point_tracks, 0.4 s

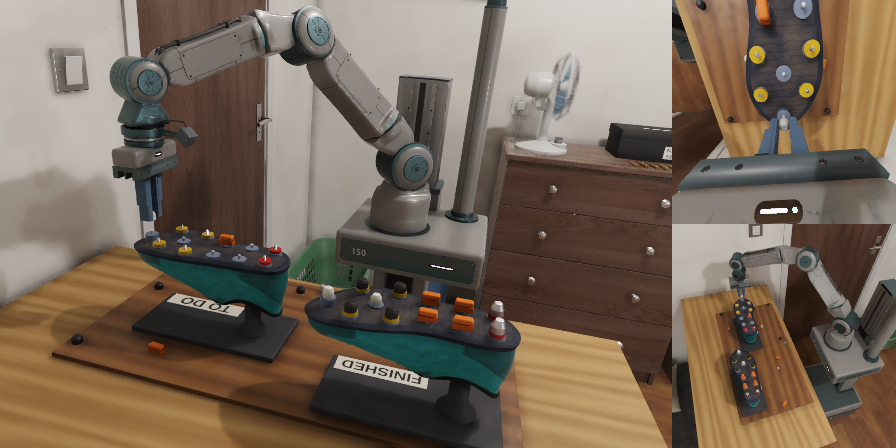R -326 -21 845, -6 93 36, -28 33 -90, 14. Base. Camera 1334, 6 -93 -36
0: (143.9, 143.4, 0.802)
1: (155.8, 207.9, 0.861)
2: (143.7, 214.0, 0.830)
base: (0.000, 0.000, 0.000)

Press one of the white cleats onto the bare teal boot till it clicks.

0: (144.9, 156.7, 0.810)
1: (154.2, 220.9, 0.863)
2: (147.1, 224.7, 0.845)
